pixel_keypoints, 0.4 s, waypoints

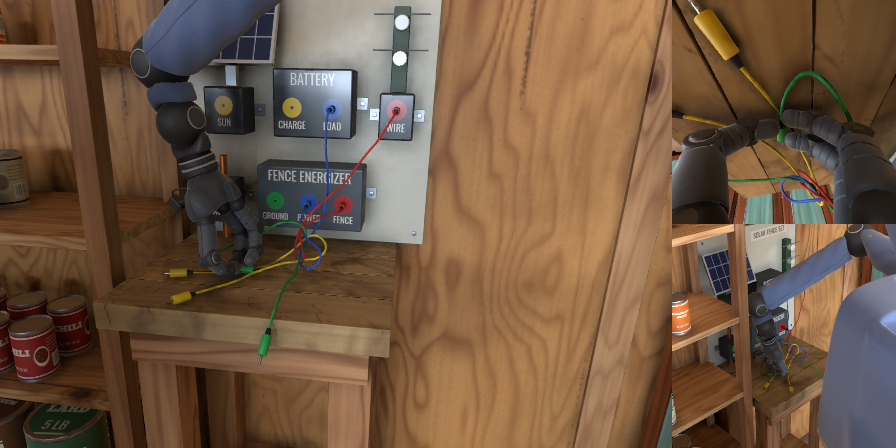R -167 78 809, 30 91 28, 34 -38 86, 4, tips 0 -17 159, 15 7 159, -15 12 161. Camera 1093, 2 -96 -29

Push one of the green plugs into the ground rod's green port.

R375434474401532490402524486t500513492i500490495m500489494
